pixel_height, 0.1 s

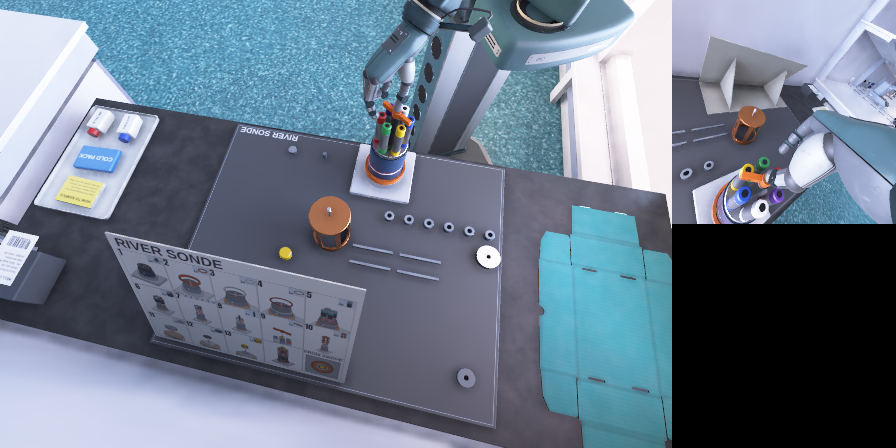R 83 471 412, 8 98 -16, -93 2 -36, 17, tips 15 24 125, 15 70 125, 6 43 74. Base. Camera 732, -2 93 36, 100 2 0

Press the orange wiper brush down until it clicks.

R386106266499500501499t500500500i500499500m500500500 B500500500
